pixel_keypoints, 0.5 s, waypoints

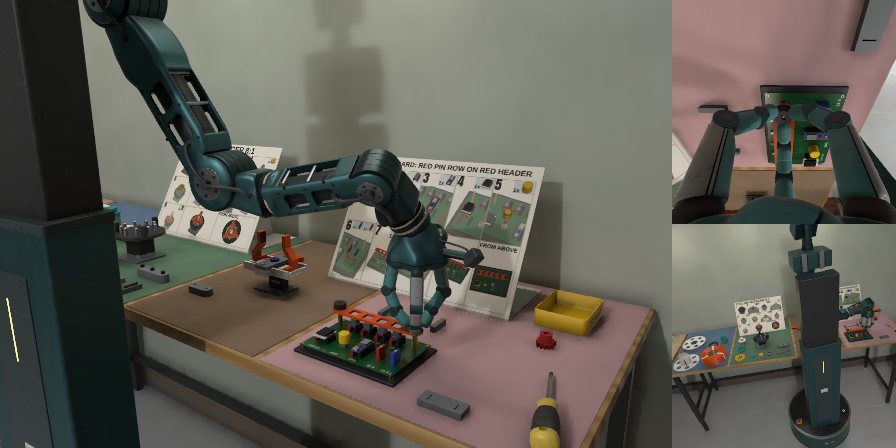R 124 152 842, 1 97 24, -92 10 -38, 16, tips 0 -17 152, 14 8 152, -14 8 151. Base. Camera 414, -2 -97 -24

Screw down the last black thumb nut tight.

R579532500584643489570642510t500512495i485491491m514492492 B500500500
